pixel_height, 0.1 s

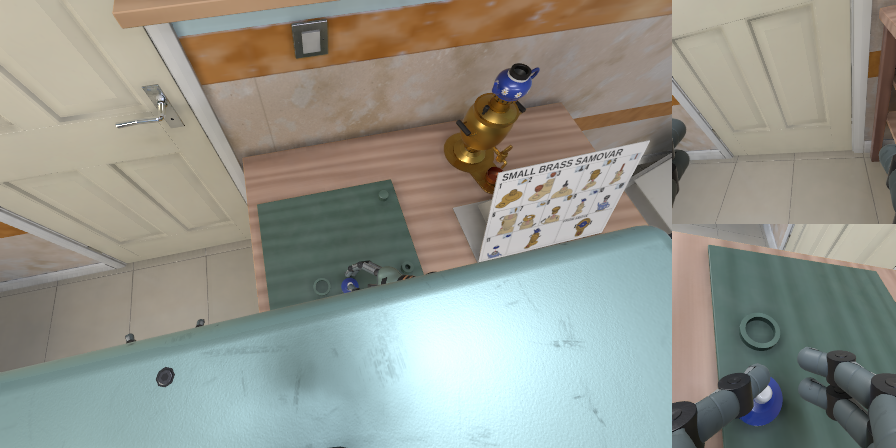R 45 774 184, -73 63 26, 0 -38 92, 18, tips 0 -18 146, 12 17 146, -12 17 146. L -408 764 53, -40 42 82, 91 30 29, 126, tips 0 75 145, 12 -74 147, -12 -74 147. Base. Camera 867, 0 91 41, 100 0 0

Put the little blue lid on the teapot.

R351282090500498500500t500500500i500500500m500501500 L166332103500500500500 B500500500
